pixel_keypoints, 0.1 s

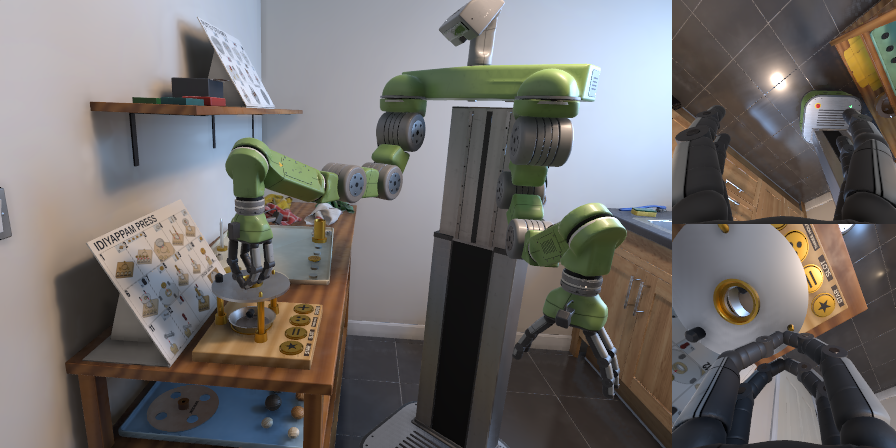R -182 119 888, -4 96 27, 81 18 -55, 0, tips 18 -6 146, 18 5 146, -18 5 147, -18 -5 146. L 408 255 743, -4 96 26, -71 -21 67, 126, tips 18 74 147, 18 -74 147, -18 -74 147, -18 74 147. Base. Camera 1378, 4 -96 -26

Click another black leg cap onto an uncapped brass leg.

R414501500t500499499i500498499m500495497r500504498 L737619500 B500500500
